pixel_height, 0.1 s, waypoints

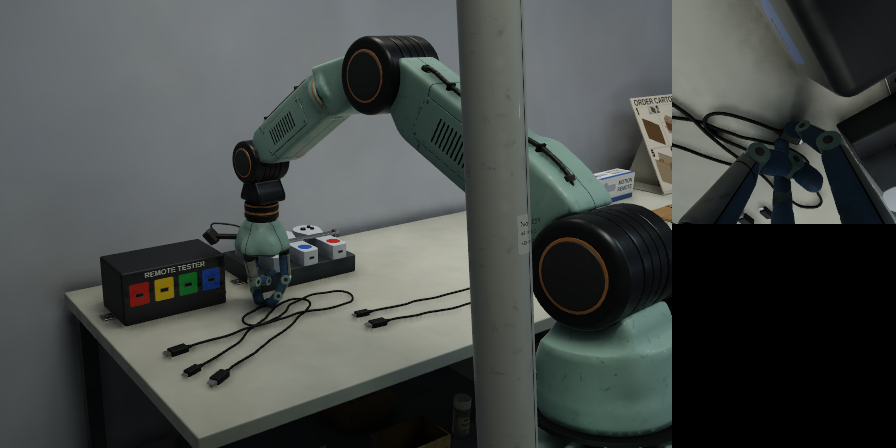R -125 507 1228, 0 100 0, 50 0 86, 19, tips 0 28 102, 11 3 148, -13 4 149. Base. Camera 525, 0 29 96, 100 -1 0

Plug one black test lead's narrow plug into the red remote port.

R262297018500500500485t500500501i486499493m515499494 B500500500
